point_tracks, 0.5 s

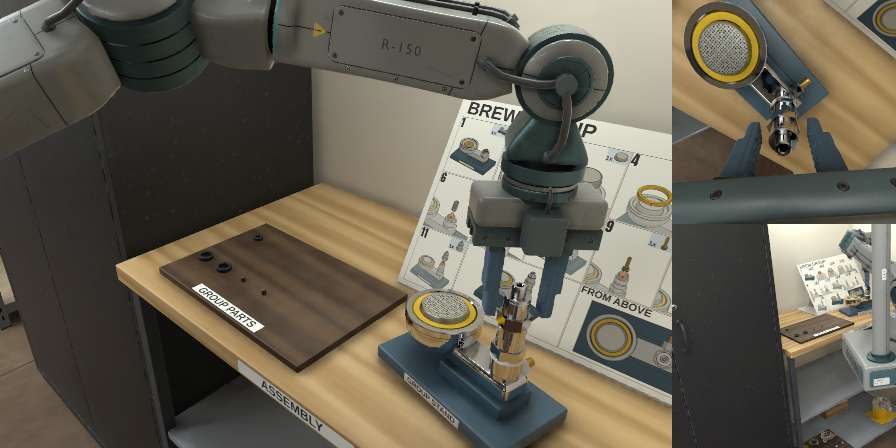R 180 77 544, 0 89 45, 100 4 -6, 43. Camera 468, 0 -89 -45
0: (536.9, 189.7, 0.490)
1: (484.3, 299.3, 0.545)
2: (548.5, 302.1, 0.542)

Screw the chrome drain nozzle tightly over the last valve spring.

0: (535.3, 195.0, 0.492)
1: (509.4, 322.2, 0.521)
2: (520.6, 289.4, 0.571)
